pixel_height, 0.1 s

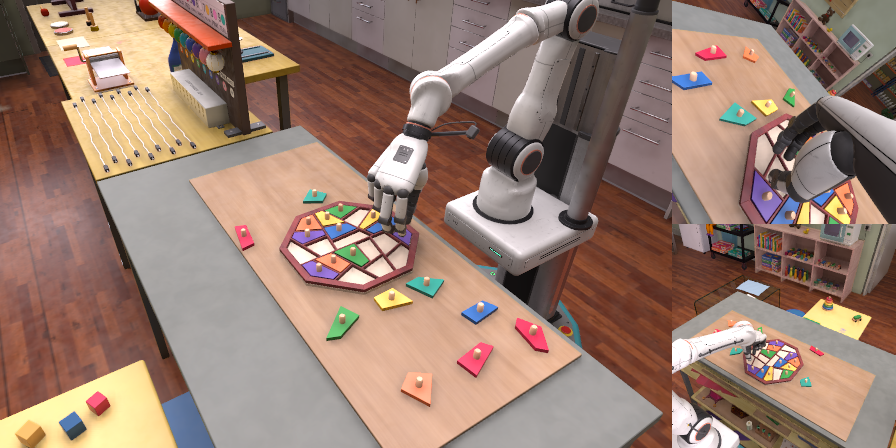R 142 707 941, -1 100 0, -56 0 -83, 24, tips 21 44 176, 34 89 178, 8 90 178, -14 58 92, -31 57 83. Base. Camera 797, -1 60 80, 100 1 0

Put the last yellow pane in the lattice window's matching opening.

R399236091500512500499t499499500m500500500r500499501l501499500 B500500500
